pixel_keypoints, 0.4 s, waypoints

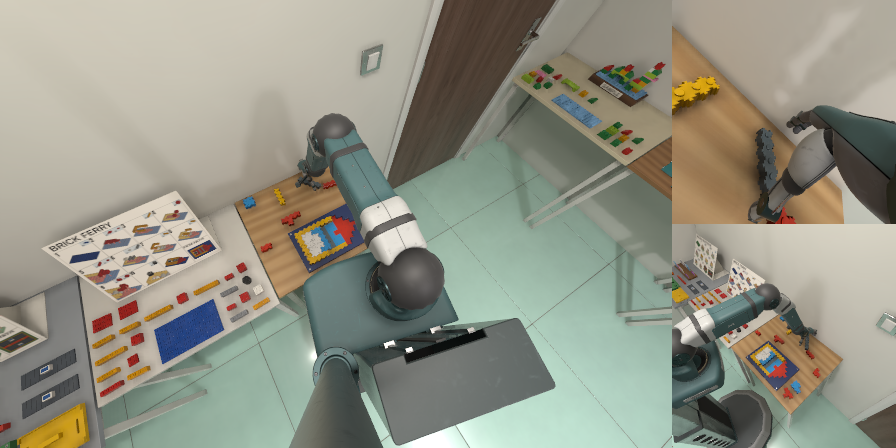R -130 -211 1137, 7 39 92, -49 -79 37, 96, tips 15 -20 119, 22 113 120, 4 114 120. Base. Camera 994, 0 -42 -91

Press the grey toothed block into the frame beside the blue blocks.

R462413497480442504463420497t500500500i500500500m500500500 B500500500
